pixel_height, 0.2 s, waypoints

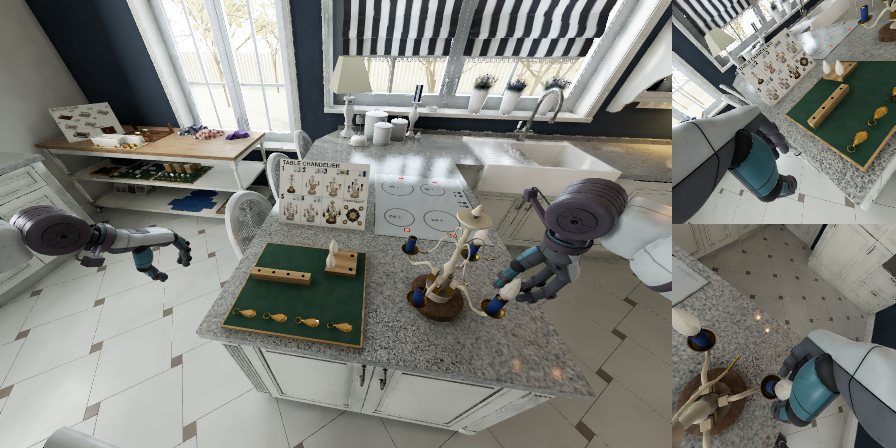R 432 470 327, -42 91 4, 90 42 -9, 43, tips 21 26 153, 30 90 154, 6 89 155. L -462 499 410, 0 100 0, -47 0 -89, 40, tips 22 -28 153, 30 -89 155, 6 -88 155. Base. Head 13 40. Camera 697, 0 64 77, 100 0 0

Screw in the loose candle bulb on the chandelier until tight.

R510286228500443500501t500500500i500500500m500500500 L172267199500500500501t500500500i500500500m500500500 B500500500 E499500
